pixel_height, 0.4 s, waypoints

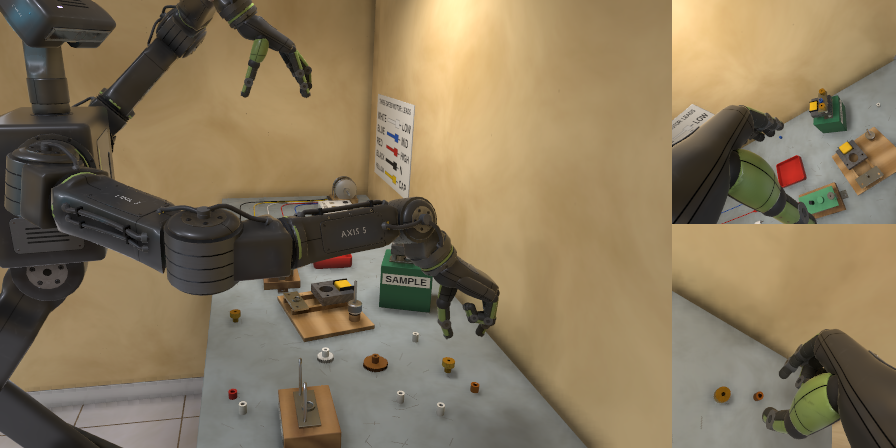R 220 422 741, 4 100 0, 100 -4 9, 24, tips 15 18 125, 15 70 126, 7 44 74, -10 40 66, -21 39 60. L -113 76 1026, 0 100 0, -96 0 -29, 96, tips 15 12 123, 21 -106 124, 4 -106 125, -13 -107 122, -28 -104 102. Base. Camera 530, 1 32 95, 100 -2 0

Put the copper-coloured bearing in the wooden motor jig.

R466354060500500500482t500510499i500493499m499500500r500501499l500501500 L275090454 B500500500
